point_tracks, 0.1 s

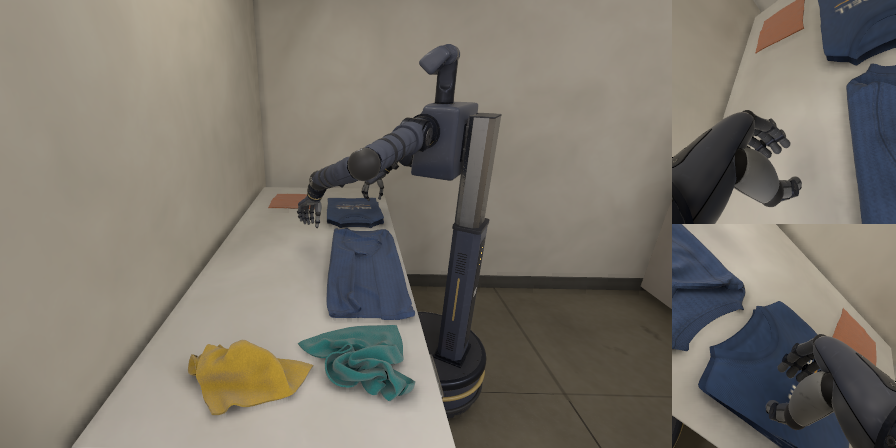R 187 -130 1842, 7 93 37, -99 10 -8, 40, tips 15 19 125, 21 74 125, 4 74 125, -12 75 122, -28 77 109. L -89 -5 1514, 3 94 33, 46 28 -84, 40, tips 15 -19 124, 21 -74 125, 4 -74 125, -13 -75 121, -27 -77 109. Base. Camera 1487, 0 -93 -38
0: (372.3, 172.7, 1.797)
1: (379.0, 195.9, 1.844)
2: (367.0, 197.1, 1.840)
3: (0.015, 0.019, 0.125)
4: (0.021, 0.074, 0.125)
5: (0.004, 0.074, 0.125)
6: (-0.012, 0.075, 0.122)
7: (-0.028, 0.077, 0.109)
10: (311.5, 192.9, 1.475)
11: (316.1, 223.8, 1.488)
12: (310.0, 219.7, 1.539)
13: (0.015, -0.019, 0.124)
14: (0.021, -0.074, 0.125)
15: (0.004, -0.074, 0.125)
16: (-0.013, -0.075, 0.121)
17: (-0.027, -0.077, 0.109)
base: (0.000, 0.000, 0.000)

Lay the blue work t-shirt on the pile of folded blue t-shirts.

0: (373.5, 174.3, 1.779)
1: (379.7, 197.5, 1.831)
2: (368.0, 199.1, 1.818)
4: (0.021, 0.075, 0.125)
7: (-0.027, 0.077, 0.109)
10: (314.5, 192.6, 1.488)
11: (318.7, 223.3, 1.502)
12: (313.3, 219.1, 1.554)
13: (0.015, -0.018, 0.124)
14: (0.021, -0.075, 0.125)
15: (0.004, -0.075, 0.125)
